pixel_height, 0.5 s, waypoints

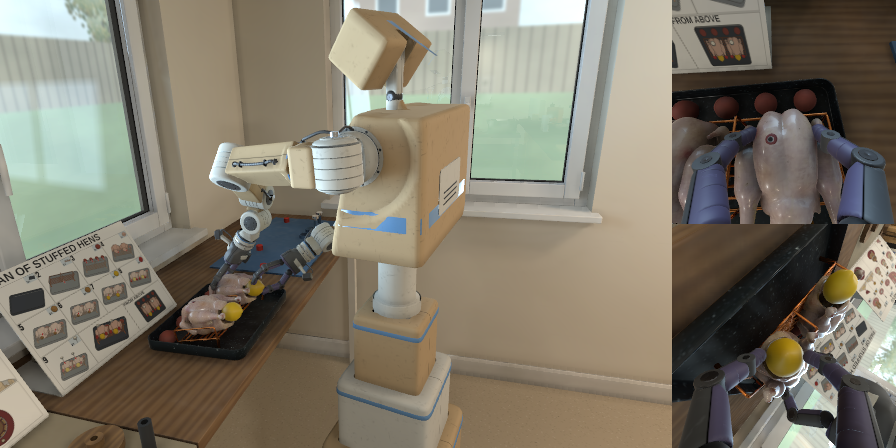R -234 575 1175, -81 51 -29, -30 -79 -54, 43, tips 0 -29 146, 0 30 147. L -353 566 1199, -53 83 16, 29 0 96, 61, tips 0 40 145, 0 -38 146. Base. Camera 659, -1 32 95, 100 3 0

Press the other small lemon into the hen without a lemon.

R260285084500500500512t500493500i500507500 L221280091499500500485t500491498i500513497 B500500500
